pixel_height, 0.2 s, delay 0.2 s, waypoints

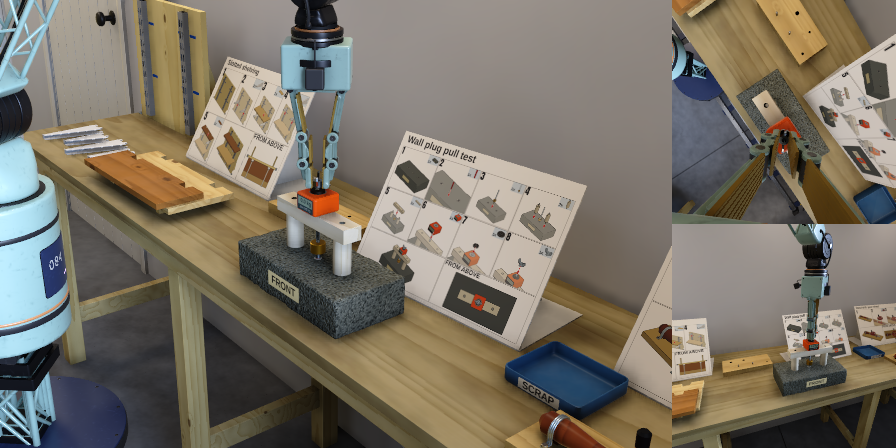R -30 522 1452, 0 100 0, 100 0 -6, 17. Base. Camera 766, 0 39 92, 100 -1 0

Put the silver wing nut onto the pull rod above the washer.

R317174242500577500484 B500500500
